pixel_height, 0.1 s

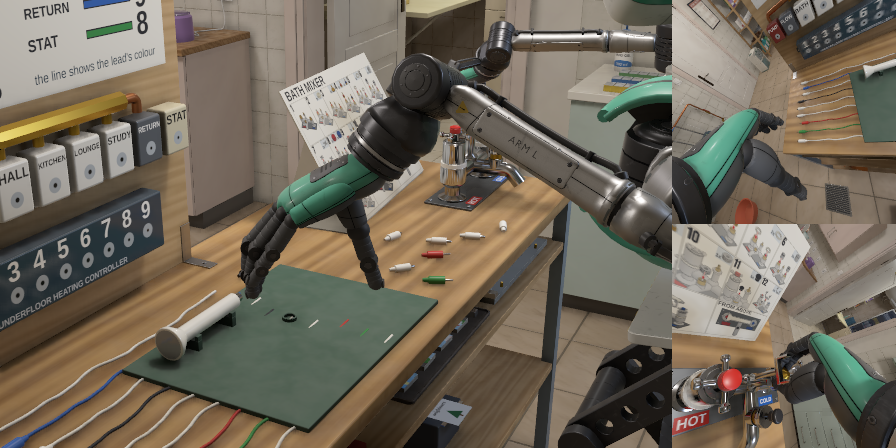R 279 488 1863, 15 97 20, -47 -11 88, 11, tips 20 37 122, 23 59 124, 6 67 126, -10 42 56, -22 42 51. L -22 375 814, -1 100 0, 100 1 -1, 96, tips 15 12 123, 21 -106 124, 4 -106 125, -13 -107 122, -28 -104 102. Base. Camera 648, 0 36 93, 100 0 0

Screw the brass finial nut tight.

R469116161499494498499t500499500i500501500m500501501r500499500l500499501 L315277273 B500500500
